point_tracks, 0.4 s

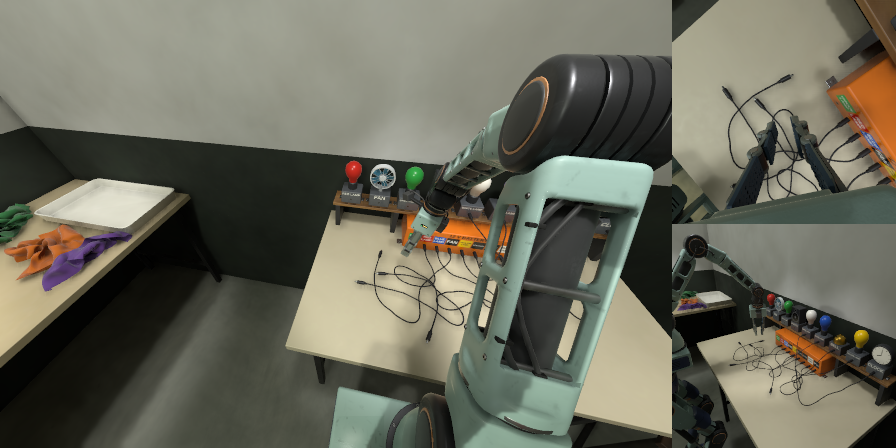R 240 77 740, -14 65 75, 54 -58 61, 26. Base. Camera 1511, 0 -73 -68
0: (423.3, 222.7, 0.651)
1: (405.1, 250.9, 0.726)
2: (409.8, 242.0, 0.754)
base: (0.000, 0.000, 0.000)

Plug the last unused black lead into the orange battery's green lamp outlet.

0: (399.3, 236.8, 0.678)
1: (386.5, 265.6, 0.744)
2: (385.9, 254.8, 0.777)
